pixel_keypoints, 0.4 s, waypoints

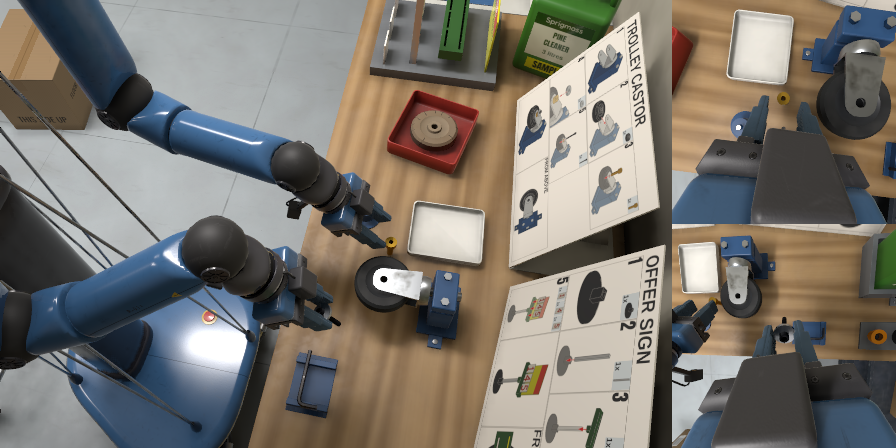R -22 126 807, 52 44 73, -3 87 -50, 29. L 77 11 1002, 62 44 64, -22 89 -40, 42. Base. Camera 962, -3 -50 -87

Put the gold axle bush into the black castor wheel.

R433584498484618490484638508 L507452502542529497548485503 B500501500
